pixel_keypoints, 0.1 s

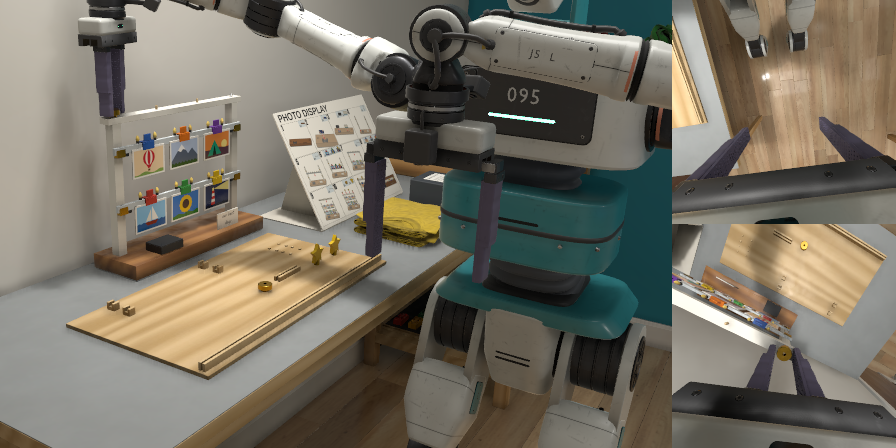R -421 -218 1394, -5 95 32, -23 30 -93, 31. L 106 40 882, -3 95 31, 85 19 -49, 128. Base. Camera 574, 3 -95 -31

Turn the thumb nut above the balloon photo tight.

R274230500280325489274329510 L595401500 B500500500
